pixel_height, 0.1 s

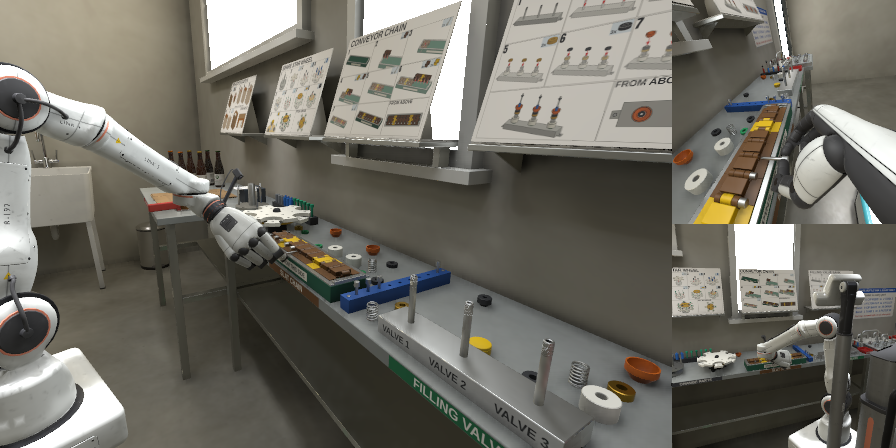R -134 322 883, 63 71 32, 45 0 -89, 0, tips 24 52 154, 26 79 156, 10 64 89, -14 60 80, -31 59 72. Base. Camera 364, 0 25 97, 100 -1 0

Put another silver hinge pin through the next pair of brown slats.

R283257041t501506497i501493497m500500500r500500500l501500500 B500500500
